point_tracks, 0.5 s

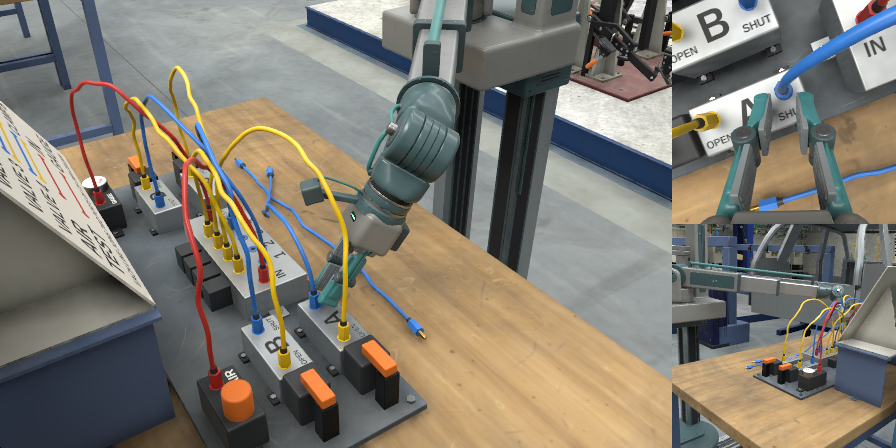R -9 85 870, -49 78 38, -21 -53 82, 20. Camera 633, -3 -83 -55
0: (374.0, 215.6, 0.824)
1: (331.0, 296.2, 0.854)
2: (324.9, 277.9, 0.886)

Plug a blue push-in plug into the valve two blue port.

0: (385.2, 180.4, 0.799)
1: (375.7, 270.7, 0.843)
2: (367.0, 251.0, 0.880)
